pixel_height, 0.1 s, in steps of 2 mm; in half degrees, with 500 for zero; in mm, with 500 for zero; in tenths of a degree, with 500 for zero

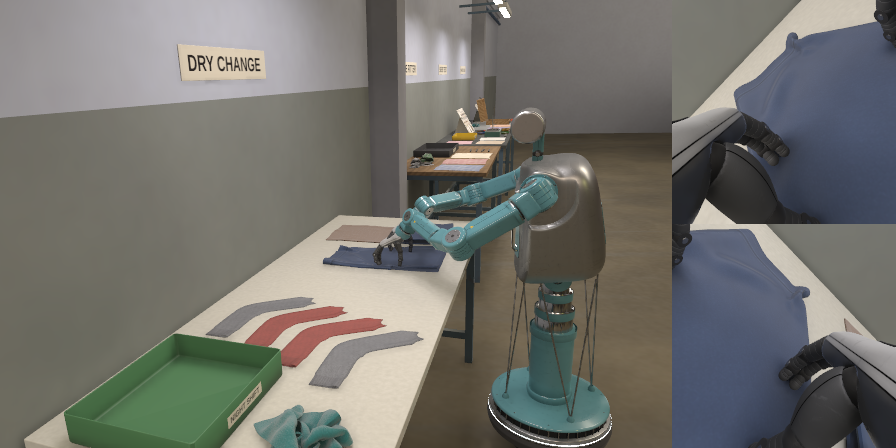R 251 721 2190, -1 100 0, -94 -1 35, 70, tips 14 4 124, 21 89 125, 4 89 125. L 185 721 2014, 0 100 0, 93 0 -36, 69, tips 15 -5 124, 21 -89 126, 4 -89 125. Base. Camera 1539, -1 26 96, 100 5 0

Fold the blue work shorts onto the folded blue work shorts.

R400249406500500500501t501501500i500500500m500500500 L389263407500500499502t500500500i500499499m500500500 B500500500
